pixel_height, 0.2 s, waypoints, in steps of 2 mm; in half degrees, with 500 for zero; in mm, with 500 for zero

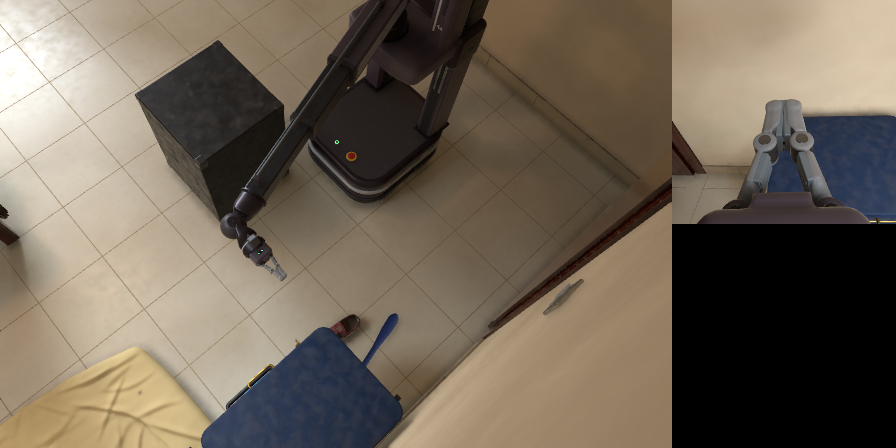R -94 1495 472, 70 5 -71, -71 0 -70, 0. Camera 2560, 3 92 39, 100 -4 0

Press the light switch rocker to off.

R280272545502500501500
